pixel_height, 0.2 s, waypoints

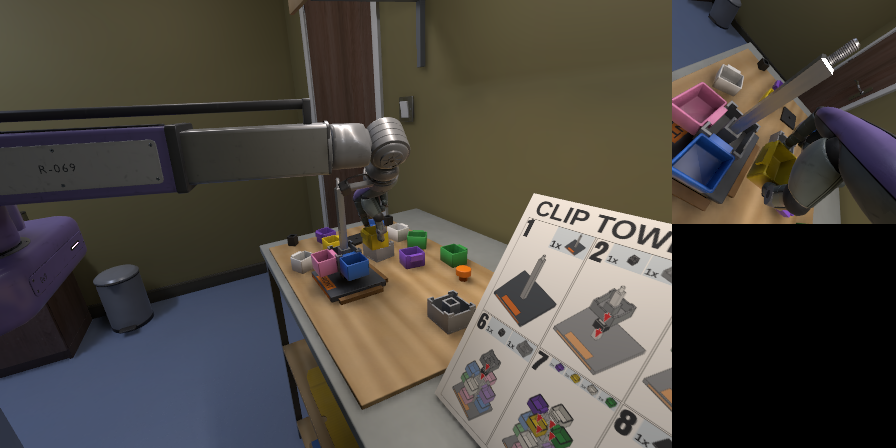R 57 269 677, 16 98 7, -35 -1 94, 23, tips 15 15 122, 16 75 123, 7 32 72, -8 28 66, -16 31 57. Base. Camera 395, -3 34 94, 100 10 0

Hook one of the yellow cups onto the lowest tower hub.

R367230120501496500485t501513498i501488499m500501499r500500498l501500501 B500500500
